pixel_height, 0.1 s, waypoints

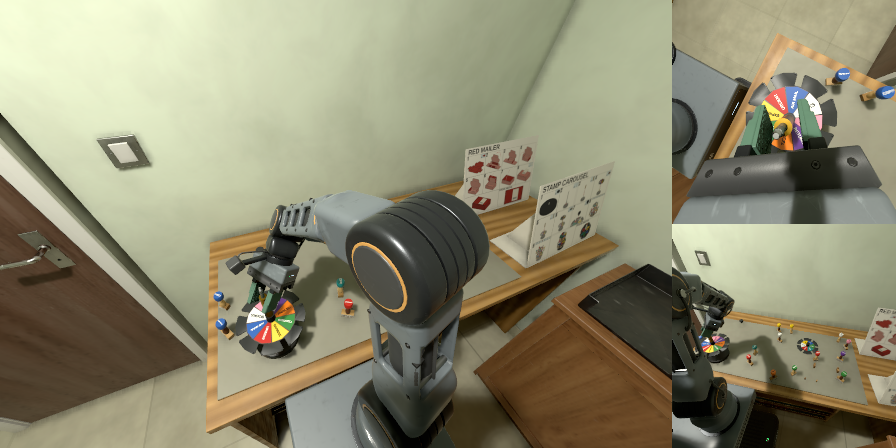R -166 480 277, -35 77 -54, -85 -1 53, 34. Base. Camera 674, 0 66 75, 100 0 0

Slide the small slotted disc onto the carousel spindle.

R264296202500500499500 B500500500
